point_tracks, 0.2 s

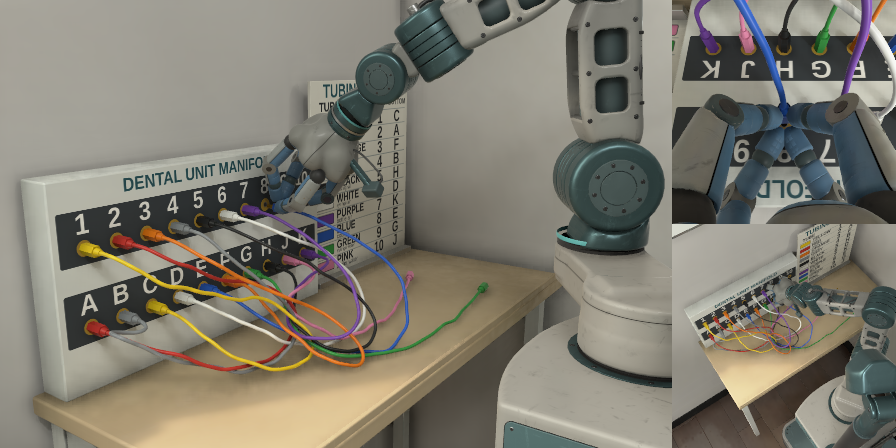R -79 -41 1027, -57 60 57, -82 -42 -38, 6, tips 0 -15 156, 17 0 157, 0 10 154, -10 0 153. Camera 1212, -1 -97 -23
0: (327.1, 143.9, 0.959)
1: (290.6, 199.7, 1.032)
2: (276.0, 192.3, 1.022)
3: (0.000, -0.015, 0.156)
4: (0.017, 0.000, 0.157)
5: (0.000, 0.010, 0.154)
6: (-0.010, 0.000, 0.153)

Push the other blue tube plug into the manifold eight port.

0: (324.1, 143.3, 0.962)
1: (286.3, 198.1, 1.034)
2: (275.2, 192.5, 1.027)
3: (0.000, -0.006, 0.152)
4: (0.001, 0.000, 0.148)
5: (0.000, 0.003, 0.149)
6: (-0.003, 0.000, 0.149)
